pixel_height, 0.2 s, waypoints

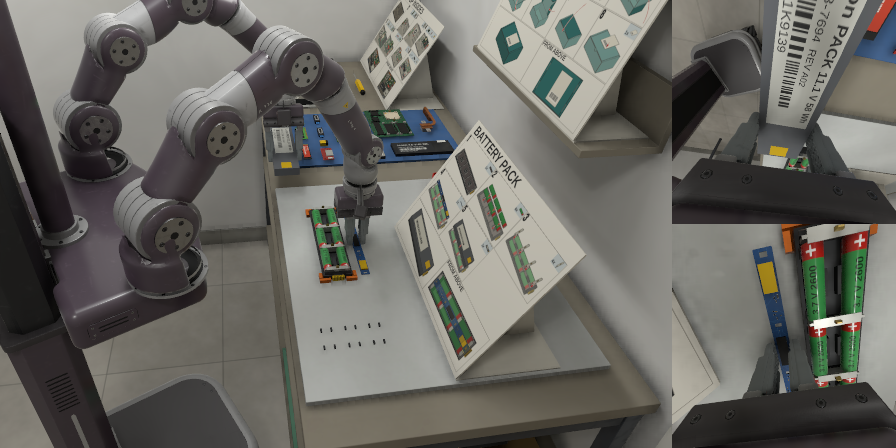R 71 756 938, 0 100 0, -99 0 -17, 17. L -99 694 1170, 5 94 -34, 99 0 16, 59. Base. Camera 781, 2 61 79, 100 -4 0

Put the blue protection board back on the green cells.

R355230040500500500495 L284155087500500500490 B500500500
